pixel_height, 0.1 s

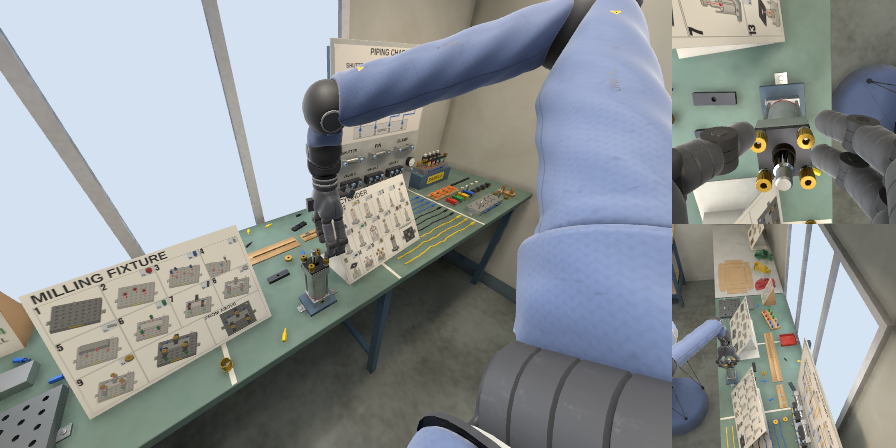R -26 408 497, 0 100 0, 45 0 -89, 45, tips 0 -34 177, 15 34 178, -15 33 178. Base. Camera 633, 0 57 82, 100 0 0

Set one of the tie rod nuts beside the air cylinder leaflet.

R327244225500517500487t500510497i500492498m500492498 B500500500
